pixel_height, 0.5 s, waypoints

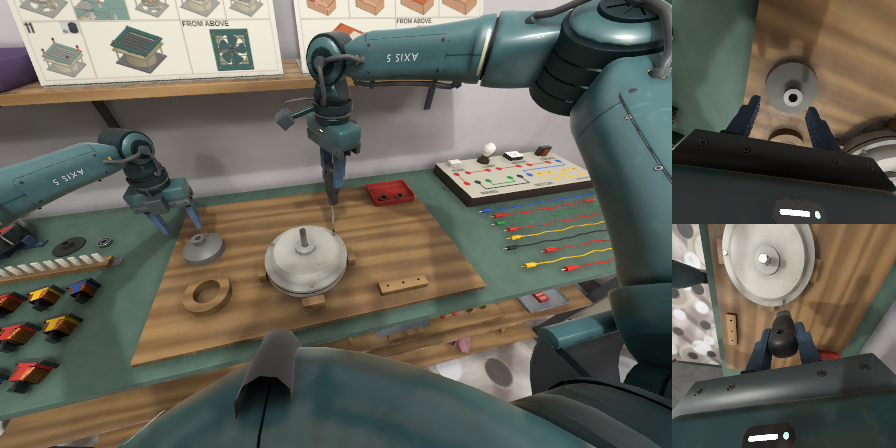R -7 267 414, -1 100 0, -58 0 82, 31. L -388 398 399, 0 100 1, 95 0 30, 64. Base. Camera 518, 0 70 71, 100 0 0

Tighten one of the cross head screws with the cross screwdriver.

R332176253500374500490 L181225120 B500500500
